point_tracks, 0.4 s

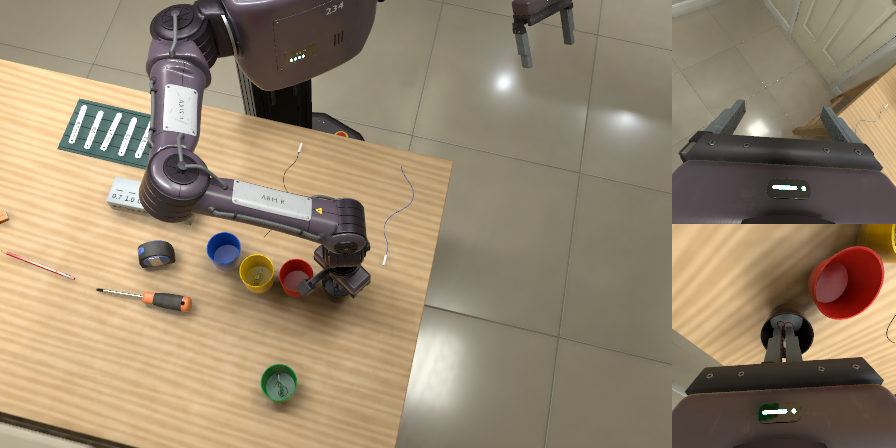R 10 118 1436, -2 37 93, -70 -67 25, 5. L 432 -354 1440, 29 83 48, -81 48 -34, 110. Base. Camera 2236, 2 -37 -93
0: (341.4, 262.4, 1.324)
1: (344.1, 285.4, 1.433)
2: (335.6, 276.9, 1.439)
10: (538.3, -9.3, 1.383)
11: (524.1, 61.6, 1.418)
12: (569.4, 36.4, 1.462)
base: (0.000, 0.000, 0.000)

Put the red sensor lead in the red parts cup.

0: (316.8, 249.9, 1.276)
1: (320.6, 273.6, 1.385)
2: (313.5, 266.6, 1.390)
10: (538.3, -9.5, 1.383)
11: (524.2, 61.5, 1.419)
12: (569.5, 36.3, 1.463)
